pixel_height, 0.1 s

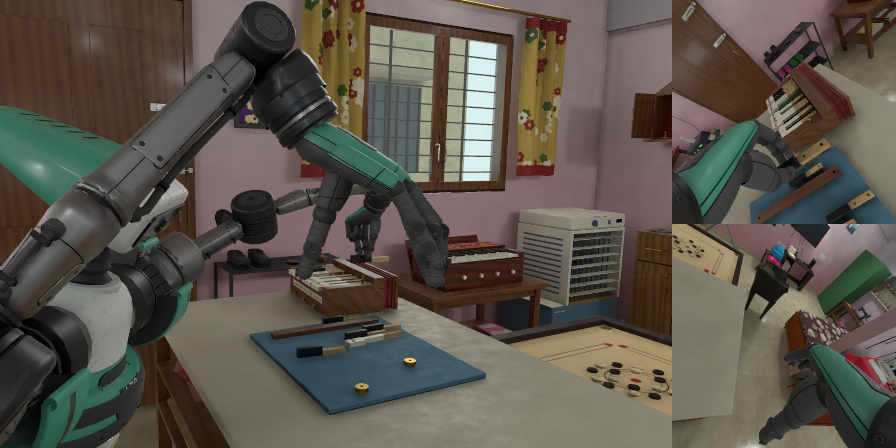R 32 108 493, 0 100 0, 100 0 -2, 96, tips 15 -12 123, 21 106 124, 4 106 125, -13 107 122, -28 104 102. L 83 260 1377, -3 100 -2, 45 0 -90, 8, tips 15 -35 125, 24 -59 125, 7 -58 126, -10 -41 59, -21 -40 54. Base. Camera 466, 0 13 99, 100 -2 0

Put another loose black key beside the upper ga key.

R366267358 L365251207500500500492t501492498i499503499m500504498r500500500l500500500 B476541492
